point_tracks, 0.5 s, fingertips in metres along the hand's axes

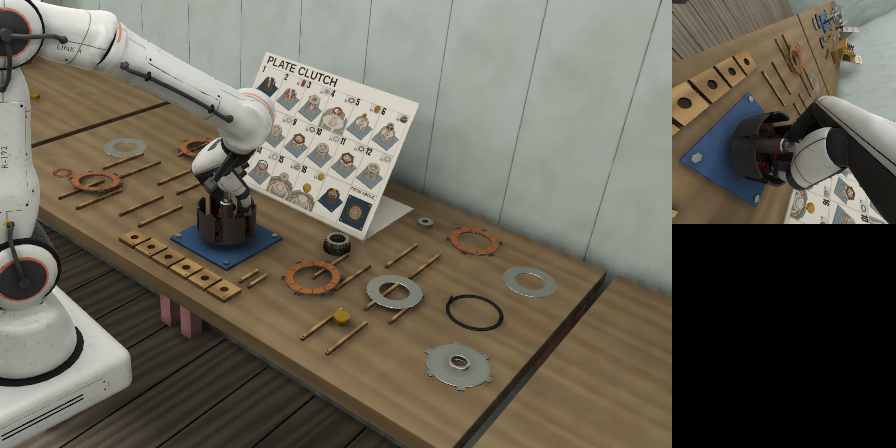R -198 -34 1470, 26 64 72, -79 -29 54, 9, tips 21 47 176, 22 89 179, 9 64 89, -14 61 80, -32 59 72. Base. Camera 802, 7 -86 -51
0: (213.4, 164.0, 1.383)
1: (241.3, 207.9, 1.462)
2: (231.2, 203.8, 1.478)
3 thumb: (0.021, 0.047, 0.176)
4 index: (0.022, 0.089, 0.179)
5 middle: (0.009, 0.064, 0.089)
6 ring: (-0.014, 0.061, 0.080)
7 little: (-0.032, 0.059, 0.072)
base: (0.000, 0.000, 0.000)

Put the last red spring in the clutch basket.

0: (220.0, 142.6, 1.353)
1: (249.9, 190.9, 1.425)
2: (236.5, 185.1, 1.448)
3 thumb: (0.021, 0.036, 0.176)
4 index: (0.021, 0.097, 0.178)
5 middle: (0.009, 0.063, 0.096)
6 ring: (-0.014, 0.060, 0.086)
7 little: (-0.031, 0.058, 0.078)
